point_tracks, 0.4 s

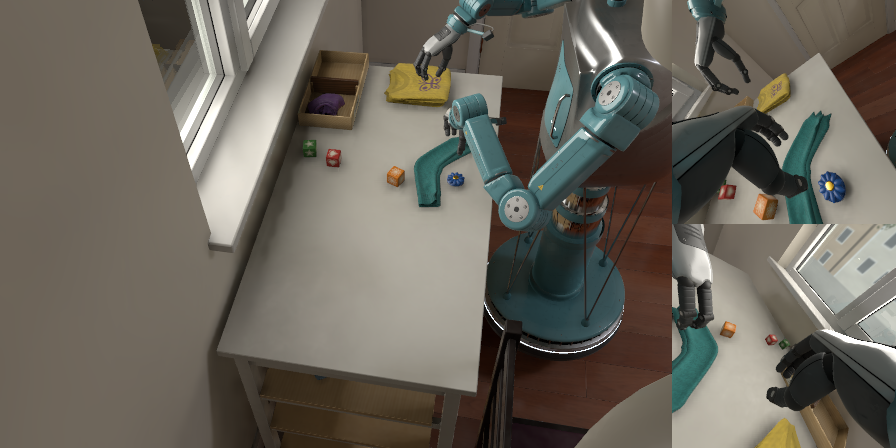R 269 -421 1927, -7 69 72, -92 23 -31, 26, tips 15 26 124, 21 67 125, 4 68 126. L 322 -224 1845, 4 65 76, 17 74 -65, 62, tips 15 -8 124, 21 -85 125, 4 -85 125. Base. Camera 1423, -6 -64 -77
0: (438.6, 35.0, 1.840)
1: (438.2, 71.5, 1.934)
2: (423.7, 74.2, 1.920)
3: (0.015, 0.026, 0.124)
4: (0.021, 0.067, 0.125)
5: (0.004, 0.068, 0.126)
10: (459.3, 104.8, 1.754)
11: (459.4, 150.0, 1.818)
12: (450.7, 129.7, 1.871)
13: (0.015, -0.008, 0.124)
14: (0.021, -0.085, 0.125)
15: (0.004, -0.085, 0.125)
base: (0.000, 0.000, 0.000)

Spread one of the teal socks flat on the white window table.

0: (430.7, 21.1, 1.842)
1: (429.0, 58.5, 1.936)
2: (416.3, 62.3, 1.915)
5: (0.004, 0.067, 0.126)
10: (465.2, 91.7, 1.764)
11: (460.1, 137.4, 1.828)
12: (460.6, 117.2, 1.881)
